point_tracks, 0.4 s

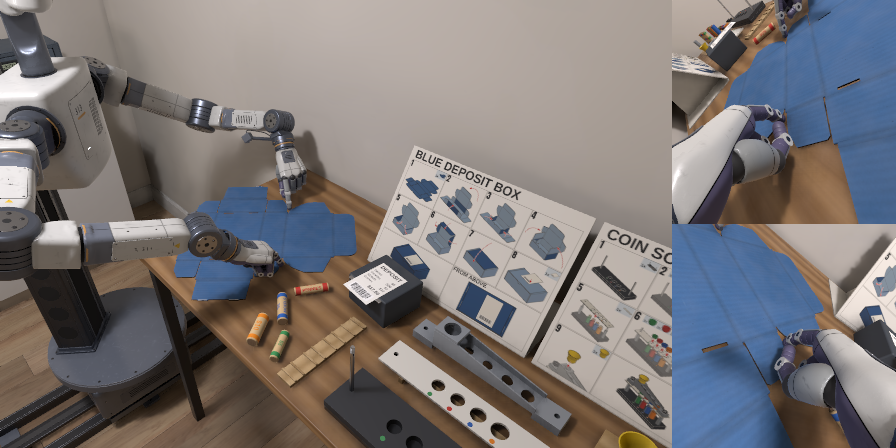R -181 127 1143, 6 79 61, 83 -38 41, 0, tips 33 78 94, 29 111 121, 5 40 64, -10 38 59, -22 37 54. L -141 -81 1435, 3 86 52, -33 -48 81, 0, tips 33 -78 94, 28 -110 121, 5 -40 64, -10 -38 59, -22 -38 55. Base. Camera 1553, 0 -81 -58
0: (249.8, 237.8, 1.069)
1: (254.7, 278.6, 1.138)
2: (262.2, 274.9, 1.147)
3: (0.033, 0.078, 0.094)
4: (0.029, 0.111, 0.121)
5: (0.005, 0.040, 0.064)
6: (-0.010, 0.038, 0.059)
7: (-0.022, 0.037, 0.054)
10: (283.9, 158.4, 1.373)
11: (286.6, 194.3, 1.443)
12: (288.3, 197.2, 1.427)
13: (0.033, -0.078, 0.094)
14: (0.028, -0.110, 0.121)
15: (0.005, -0.040, 0.064)
16: (-0.010, -0.038, 0.059)
17: (-0.022, -0.038, 0.055)
base: (0.000, 0.000, 0.000)

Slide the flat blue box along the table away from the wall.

0: (228.2, 242.8, 1.052)
1: (234.5, 284.0, 1.121)
2: (242.3, 280.2, 1.129)
4: (0.029, 0.110, 0.121)
5: (0.005, 0.040, 0.063)
6: (-0.009, 0.038, 0.059)
10: (270.4, 162.4, 1.356)
11: (273.6, 198.3, 1.427)
12: (275.2, 201.3, 1.411)
13: (0.032, -0.078, 0.094)
14: (0.028, -0.109, 0.122)
